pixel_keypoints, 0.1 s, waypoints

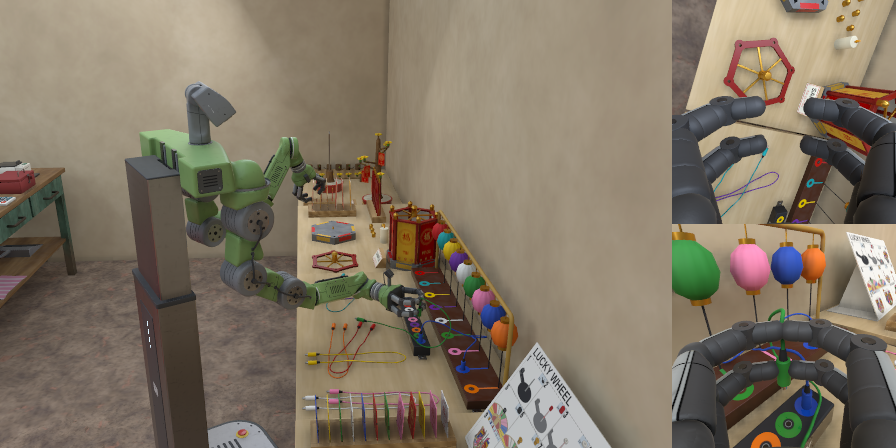R 263 254 1856, 74 19 -64, -67 27 -69, 0, tips 19 -6 131, 18 5 132, -18 11 129, -18 -12 129. L -89 -114 2402, 34 67 66, 80 -58 17, 28, tips 18 22 131, 18 -22 131, -18 -22 131, -18 22 131. Base. Camera 1019, 0 -94 -34

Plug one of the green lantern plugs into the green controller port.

R553615504587629506582634503t499523479i500467464m500468472r500532472 L466424501483450501471462500t500500500i500500500m500500500r500500500 B500500500
